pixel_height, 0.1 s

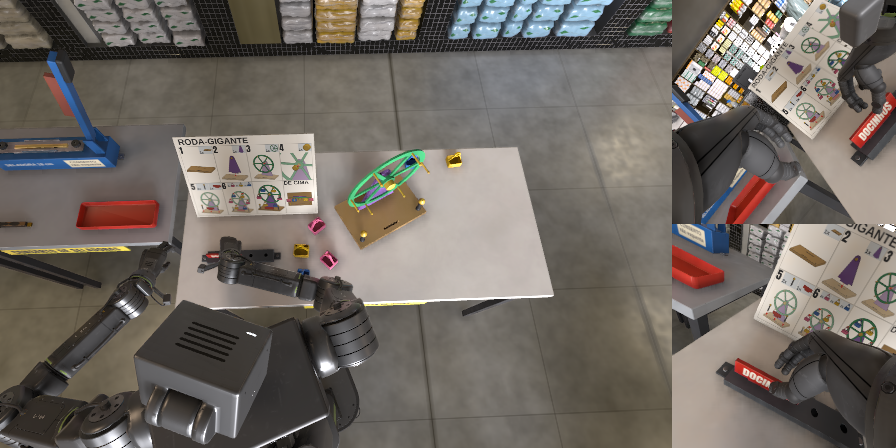R -358 1160 343, -33 94 -1, -4 0 100, 17, tips 12 24 105, 20 54 105, 6 54 105, -8 34 56, -18 33 50. L -492 1067 301, -5 93 37, -18 36 -91, 28, tips 13 -19 104, 20 -59 105, 5 -60 105, -8 -34 55, -18 -32 50. Base. Camera 1228, 1 93 36, 100 -1 0

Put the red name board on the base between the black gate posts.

R223253047500500500499t500500500i500500500r500500500l500500500 L168256161500500500499t500500500i500500500r500500500l499500500 B500500500
